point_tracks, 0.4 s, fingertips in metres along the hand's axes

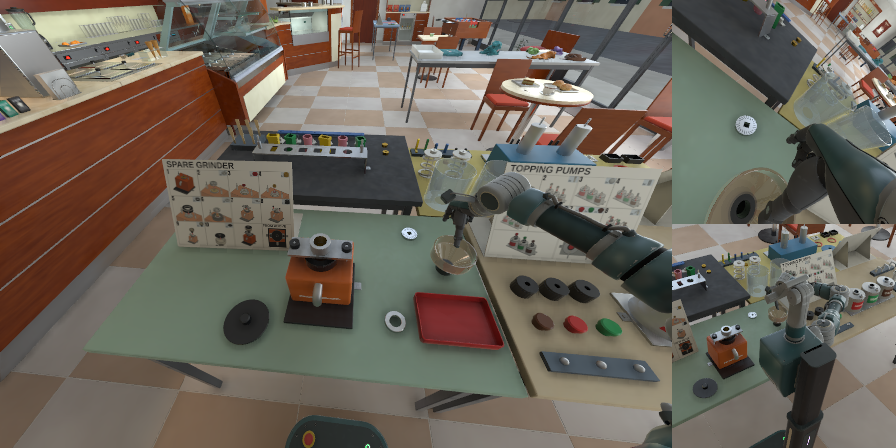R 350 19 682, 0 77 63, 9 -63 77, 71, tips 15 -12 123, 16 105 124, 6 44 78, -10 40 66, -21 39 60. Base. Head 6 46. Camera 635, 0 -69 -72
0: (464.3, 195.5, 0.606)
1: (454.6, 239.4, 0.647)
2: (445.5, 219.8, 0.717)
3 thumb: (0.015, -0.012, 0.123)
4 index: (0.016, 0.105, 0.124)
5 middle: (0.006, 0.044, 0.078)
6 ring: (-0.010, 0.040, 0.066)
7 little: (-0.021, 0.039, 0.060)
base: (0.000, 0.000, 0.000)
head: (0.100, 0.801)

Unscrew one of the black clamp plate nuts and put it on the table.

0: (461.5, 193.2, 0.594)
1: (450.3, 235.8, 0.642)
2: (444.3, 220.0, 0.698)
3 thumb: (0.015, 0.004, 0.124)
4 index: (0.015, 0.095, 0.125)
5 middle: (0.007, 0.043, 0.074)
